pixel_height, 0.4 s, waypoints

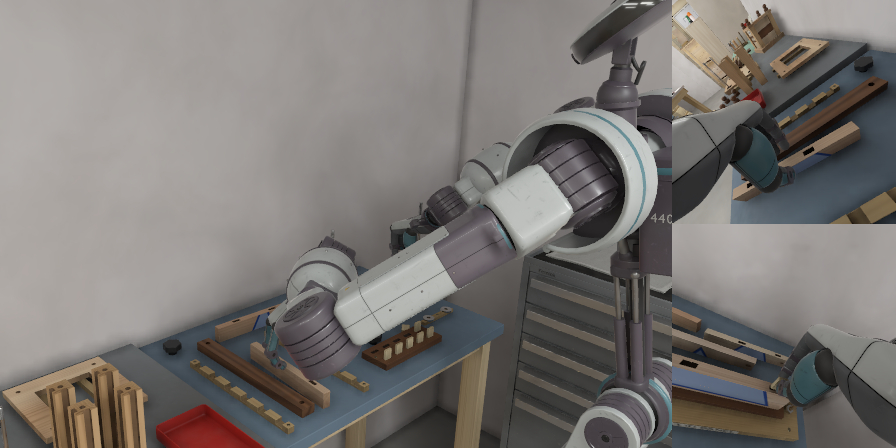R 203 753 1823, -9 99 10, -52 -13 84, 0, tips 21 48 152, 25 69 154, 9 56 79. L -90 828 1423, 0 100 0, 75 0 66, 31, tips 21 -32 153, 29 -84 154, 6 -84 154. Base. Camera 894, 1 33 94, 100 -3 0

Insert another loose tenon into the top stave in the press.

R399263135t508537481i507463480m500500500 L286355066500500500499t501500500m500500500 B500500500
